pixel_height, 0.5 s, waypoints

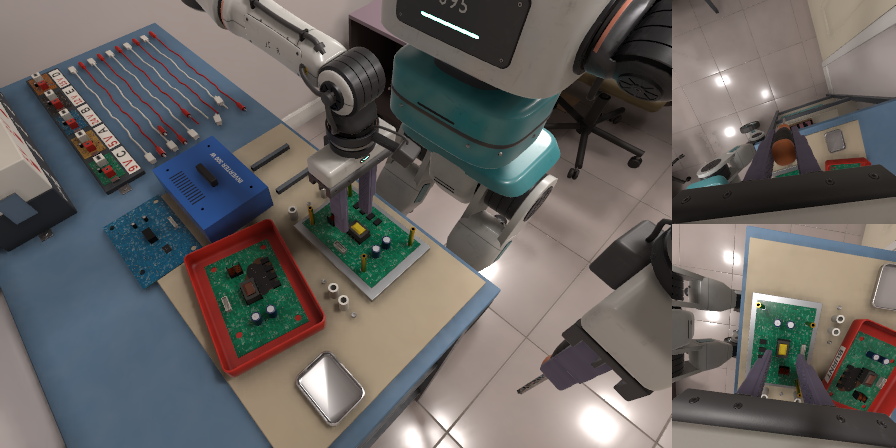R 4 529 386, 0 100 0, -74 0 -67, 45. L 196 361 94, 0 100 0, -85 0 -53, 29. Base. Camera 614, -4 82 57, 100 5 0

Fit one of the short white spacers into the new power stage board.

R298192095501500500485 L573359254500500499471 B500500500
